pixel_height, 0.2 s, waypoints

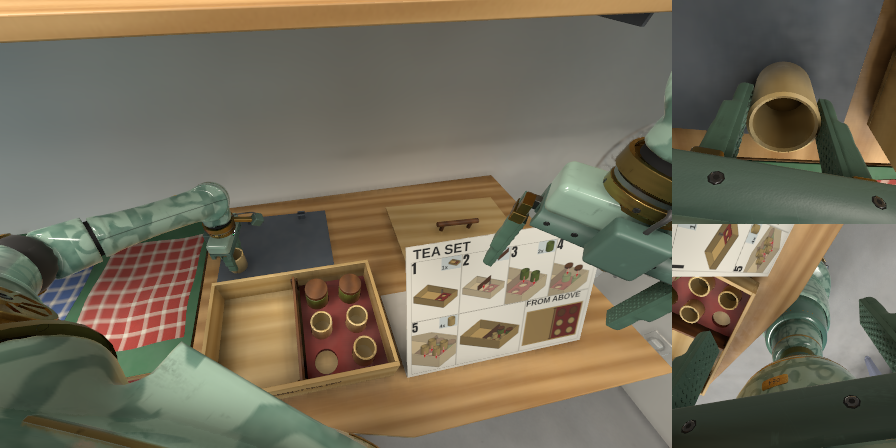R 231 252 143, -1 100 0, 80 1 -61, 110. L -271 594 410, -1 100 -1, 3 -1 -100, 47. Base. Head 25 48. Camera 642, 0 74 67, 100 0 0

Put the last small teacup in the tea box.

R551281389 L234256051500500500494 B500500500
